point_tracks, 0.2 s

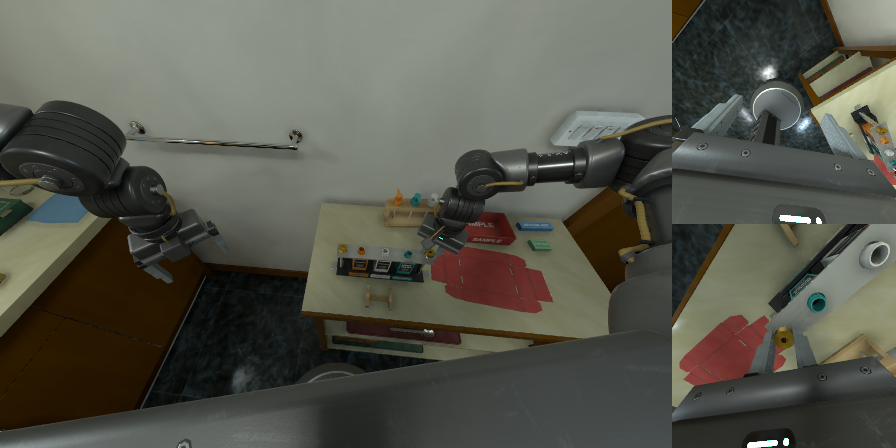R 281 85 668, 0 61 79, -81 -46 36, 25. L -304 82 489, 0 62 79, 81 -46 36, 110. Camera 1538, 0 -62 -79
0: (444.7, 227.4, 0.573)
1: (436.6, 255.3, 0.660)
2: (422.1, 247.6, 0.677)
10: (162.5, 227.5, 0.395)
11: (225.2, 245.9, 0.513)
12: (163.4, 276.9, 0.466)

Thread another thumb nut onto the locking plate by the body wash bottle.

0: (444.5, 228.1, 0.575)
1: (434.3, 254.8, 0.664)
2: (424.0, 249.3, 0.675)
10: (162.5, 227.5, 0.396)
11: (225.2, 245.9, 0.513)
12: (163.5, 276.9, 0.466)
